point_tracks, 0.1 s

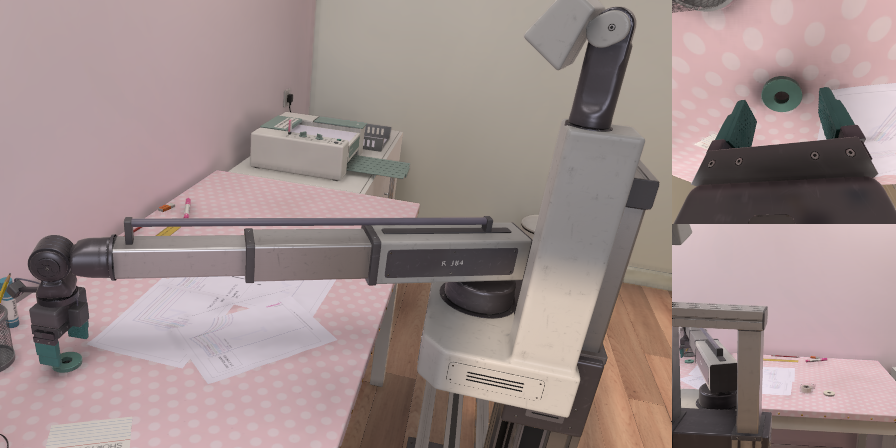R -511 227 1080, -8 91 40, 16 -39 91, 78. Camera 724, 8 -91 -40
0: (56.1, 288.6, 1.031)
1: (47.5, 359.4, 1.035)
2: (78.4, 329.3, 1.124)

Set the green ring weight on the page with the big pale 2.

0: (57.6, 300.1, 1.041)
1: (49.1, 370.3, 1.045)
2: (79.6, 339.5, 1.134)
